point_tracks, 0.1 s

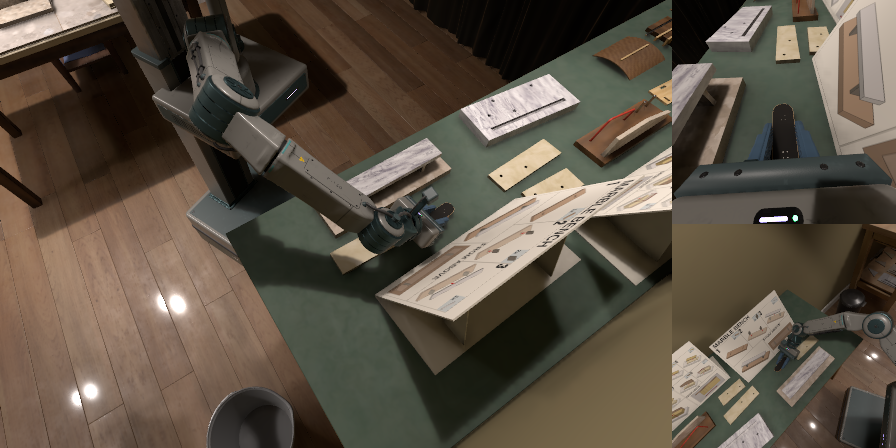R 233 -19 886, 67 -14 73, 60 69 -41, 31. Base. Camera 789, -3 -49 -87
0: (408.4, 222.0, 0.798)
1: (428.1, 207.3, 0.896)
2: (443.6, 222.2, 0.875)
base: (0.000, 0.000, 0.000)

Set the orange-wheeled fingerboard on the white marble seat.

0: (408.4, 222.0, 0.798)
1: (429.6, 208.7, 0.894)
2: (442.1, 220.7, 0.877)
